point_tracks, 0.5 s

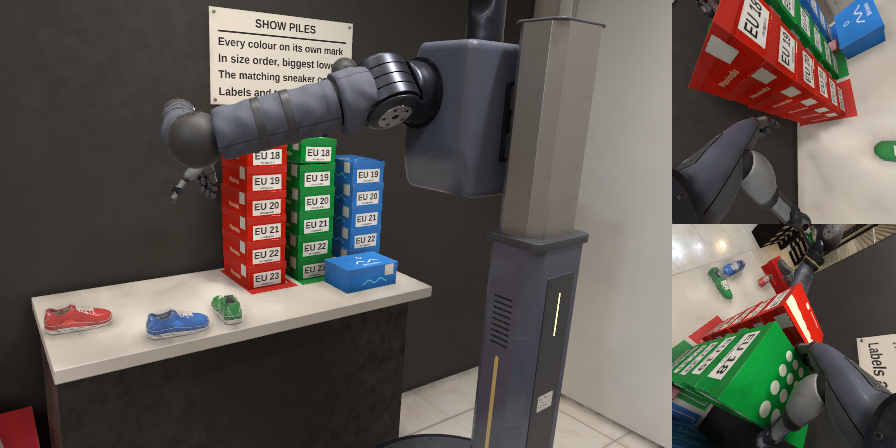R -92 -230 1506, -18 79 59, -85 18 -50, 96, tips 16 -20 120, 21 113 120, 4 108 126, -12 106 122, -27 101 104. L -347 -61 1309, -30 92 24, -38 11 -92, 96, tips 15 25 115, 21 -119 116, 5 -119 118, -12 -120 114, -29 -116 93. Base. Camera 508, 4 -97 -23
0: (308.4, 101.2, 1.435)
1: (319.8, 138.6, 1.535)
2: (283.3, 142.9, 1.477)
3: (0.016, -0.020, 0.120)
4: (0.021, 0.113, 0.120)
5: (0.004, 0.108, 0.126)
6: (-0.012, 0.106, 0.122)
7: (-0.027, 0.101, 0.104)
10: (204.5, 150.6, 1.281)
11: (176.6, 199.4, 1.256)
12: (206.6, 196.3, 1.362)
13: (0.015, 0.025, 0.115)
14: (0.021, -0.119, 0.116)
15: (0.005, -0.119, 0.118)
16: (-0.012, -0.120, 0.114)
17: (-0.029, -0.116, 0.093)
base: (0.000, 0.000, 0.000)

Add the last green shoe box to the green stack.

0: (308.1, 102.0, 1.434)
1: (319.6, 139.4, 1.534)
2: (283.2, 143.8, 1.477)
3: (0.014, -0.025, 0.116)
4: (0.021, 0.120, 0.115)
5: (0.004, 0.119, 0.118)
6: (-0.012, 0.118, 0.115)
7: (-0.027, 0.114, 0.095)
10: (204.5, 150.6, 1.281)
11: (176.6, 199.4, 1.256)
12: (206.7, 196.3, 1.362)
17: (-0.028, -0.116, 0.094)
